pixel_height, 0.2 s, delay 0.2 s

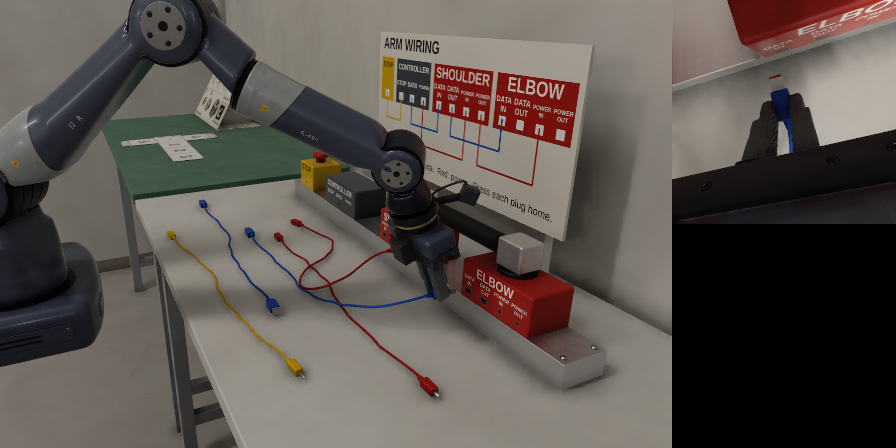R 155 401 768, 31 94 15, 43 0 -90, 15. Base. Camera 467, 0 36 93, 100 0 0

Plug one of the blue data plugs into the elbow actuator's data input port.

R447290065500500500485
